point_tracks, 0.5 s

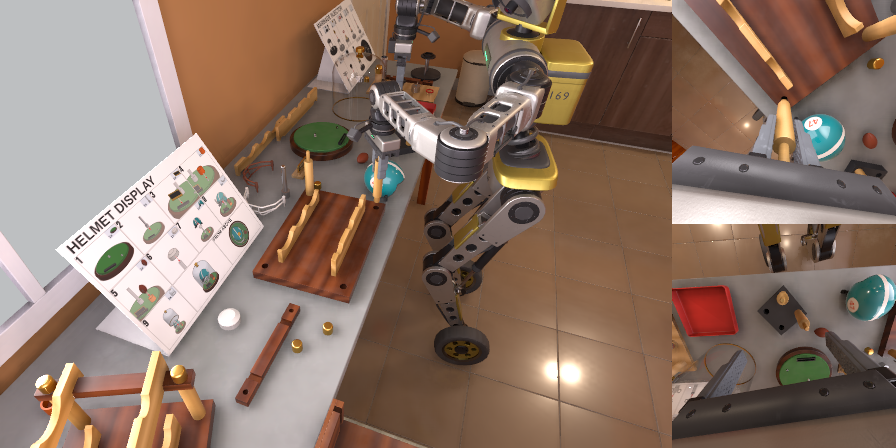R 200 -454 1295, 0 74 67, -18 66 -73, 110. L 113 -139 1094, 0 74 67, -33 -63 70, 23. Base. Camera 785, 0 -74 -67
0: (403.9, 36.2, 1.215)
1: (401.0, 68.3, 1.343)
2: (398.2, 85.3, 1.248)
10: (381.5, 129.0, 1.014)
11: (374.8, 165.6, 1.109)
12: (381.4, 174.5, 1.079)
base: (0.000, 0.000, 0.000)

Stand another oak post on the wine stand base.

10: (381.5, 133.5, 1.021)
11: (375.5, 170.3, 1.114)
12: (380.5, 177.2, 1.091)
